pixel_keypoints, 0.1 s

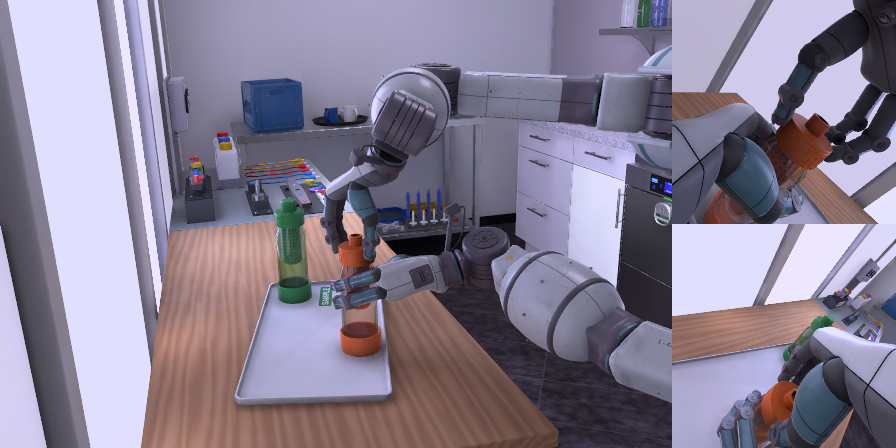R 29 39 1145, 5 96 28, -63 -19 75, 54, tips 17 18 153, 31 90 154, 6 94 154. L 26 112 1181, -75 21 62, 58 -23 78, 42, tips 26 -27 152, 30 -87 154, 5 -92 155. Camera 576, -5 -96 -29

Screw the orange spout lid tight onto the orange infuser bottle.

R511434502522538508504526499t513540491i498480495m500488496 L569575497521586491508597502t502471492i499516496m500510497
